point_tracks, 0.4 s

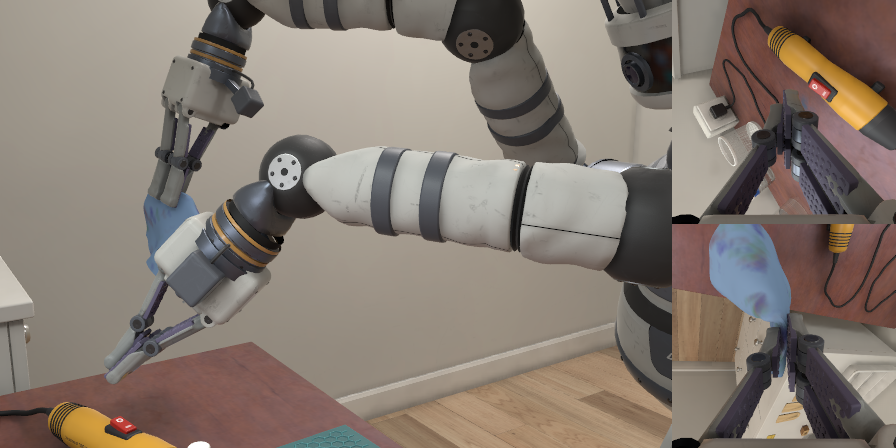R -191 -41 862, -35 93 12, -60 -13 -79, 5. L -188 120 664, -69 69 22, 70 71 -3, 0. Camera 1130, -1 -98 -20
0: (205.1, 90.0, 0.848)
1: (179.1, 189.9, 0.872)
2: (162.6, 186.4, 0.852)
10: (212.8, 266.2, 0.638)
11: (132.9, 364.7, 0.664)
12: (117.5, 348.7, 0.665)

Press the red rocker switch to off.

0: (205.0, 89.9, 0.848)
1: (177.6, 189.5, 0.870)
2: (164.3, 186.7, 0.854)
10: (201.2, 304.7, 0.648)
11: (119.7, 399.3, 0.673)
12: (105.2, 382.8, 0.674)
